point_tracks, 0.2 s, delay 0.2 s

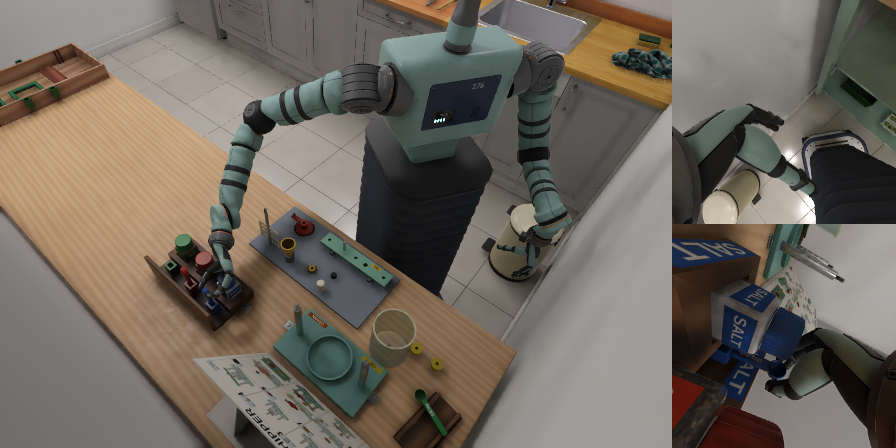R -321 165 1022, -58 79 -22, 76 41 -51, 27, tips 12 20 104, 18 60 106, 3 59 105. L 515 110 1230, -56 21 80, -52 -84 -14, 81, tips 13 10 103, 18 -89 104, 3 -90 105. Base. Camera 1896, 2 -63 -78
0: (236.4, 250.7, 1.049)
1: (200.5, 284.8, 1.034)
2: (211.7, 294.1, 1.010)
3: (0.012, 0.020, 0.104)
4: (0.018, 0.060, 0.106)
5: (0.003, 0.059, 0.105)
10: (545.7, 253.8, 1.134)
11: (499.0, 245.8, 1.223)
12: (514.4, 273.7, 1.237)
13: (0.013, 0.010, 0.103)
14: (0.018, -0.089, 0.104)
15: (0.003, -0.090, 0.105)
base: (0.000, 0.000, 0.000)

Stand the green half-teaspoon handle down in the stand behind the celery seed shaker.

0: (235.1, 239.6, 1.002)
1: (195.5, 272.4, 0.999)
2: (210.7, 286.3, 0.964)
3: (0.012, 0.010, 0.104)
4: (0.018, 0.068, 0.106)
5: (0.003, 0.068, 0.105)
10: (545.8, 253.8, 1.134)
11: (499.1, 245.8, 1.223)
12: (514.4, 273.7, 1.237)
15: (0.003, -0.089, 0.105)
